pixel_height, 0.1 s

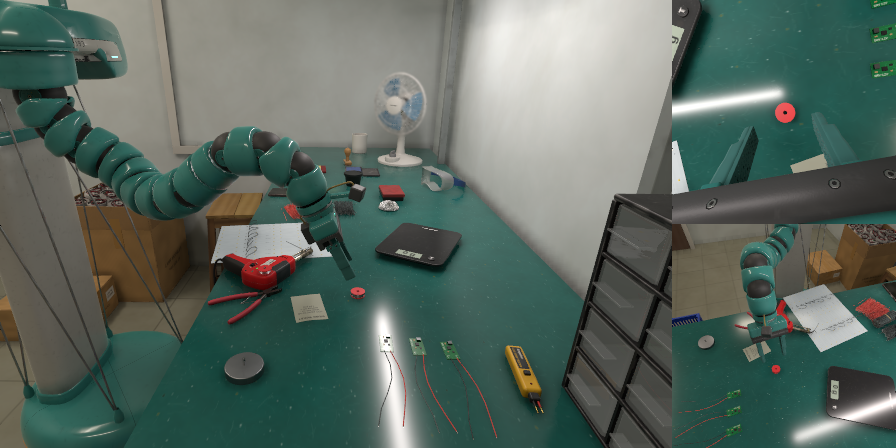R 25 375 721, 44 90 2, 6 0 -100, 61. Camera 446, 0 37 93, 100 -1 0

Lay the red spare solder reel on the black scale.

R350273050500500500489
